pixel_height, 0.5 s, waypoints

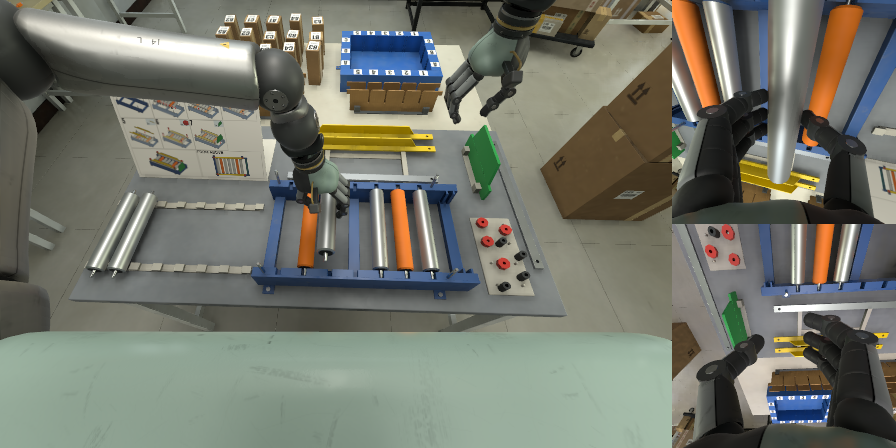R 283 361 484, 0 100 1, -100 0 0, 45, tips 0 -32 145, 23 31 146, 0 31 146, -23 31 146. L -20 516 344, 19 98 -1, -98 19 3, 35, tips 0 27 145, 23 -25 147, 0 -25 147, -23 -25 147. Base. Head 0 60. Camera 678, 0 87 50, 100 0 0

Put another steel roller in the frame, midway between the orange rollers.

R470108317499500500499t500500500i500500500m500500500r500500500 L355218104500500495485t500487497i500508498m500506499r500506499 B500499500 E503500
